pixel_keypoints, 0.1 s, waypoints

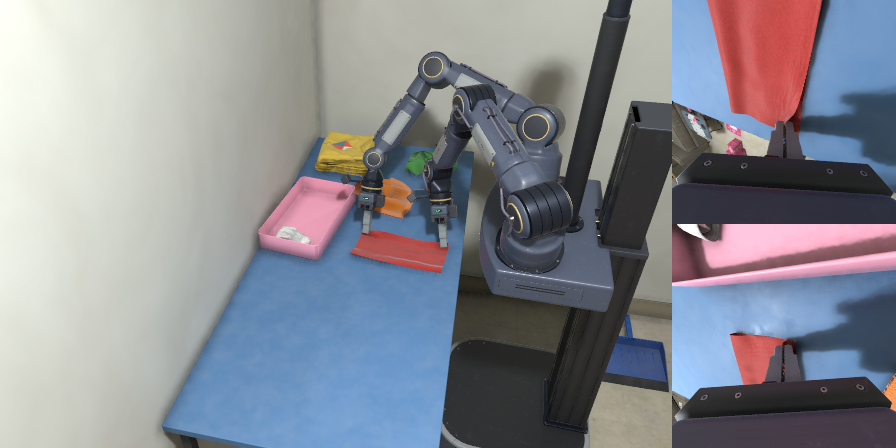R 95 16 1858, -11 97 22, 30 -18 94, 2. L 325 57 1796, 10 98 15, 30 -17 94, 2. Base. Camera 1159, -3 -80 -60

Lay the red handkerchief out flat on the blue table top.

R534450501528507503530505498 L603468500606527498605528502 B500500500
